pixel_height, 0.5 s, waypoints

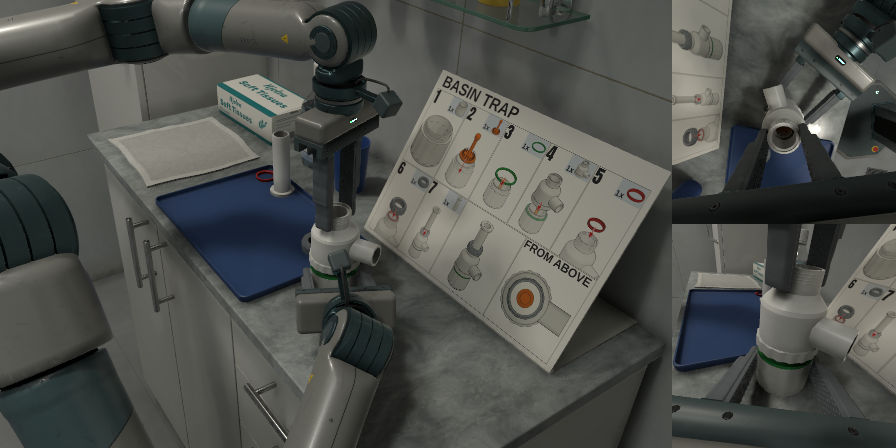R 9 630 831, -10 33 94, 99 0 10, 71. L 9 518 830, 0 100 0, -60 0 -80, 44. Base. Camera 660, 1 54 84, 100 -2 0

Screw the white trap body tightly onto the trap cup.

R333275029500500500490 L335213141500635500490 B500500500
